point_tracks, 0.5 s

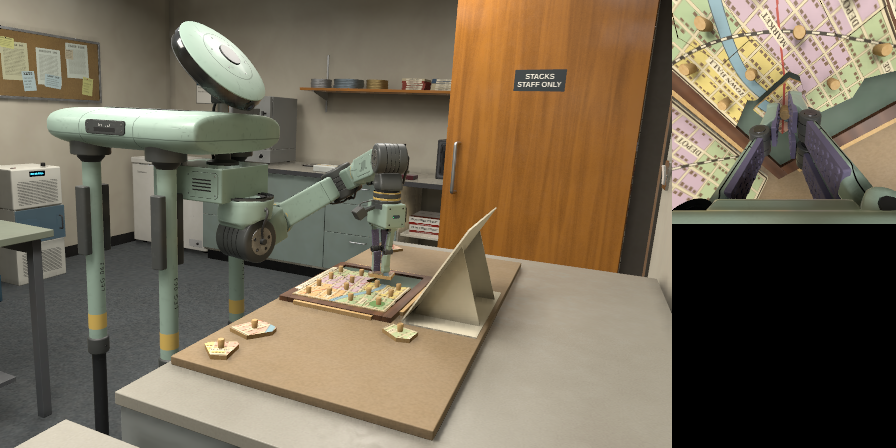R 110 94 1257, -4 98 20, -45 -19 87, 8. Base. Camera 403, 4 -98 -20
0: (385.1, 212.7, 1.233)
1: (385.4, 264.9, 1.245)
2: (379.1, 261.8, 1.270)
base: (0.000, 0.000, 0.000)

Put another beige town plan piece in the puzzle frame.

0: (384.9, 216.6, 1.235)
1: (384.1, 268.2, 1.250)
2: (379.5, 265.9, 1.268)
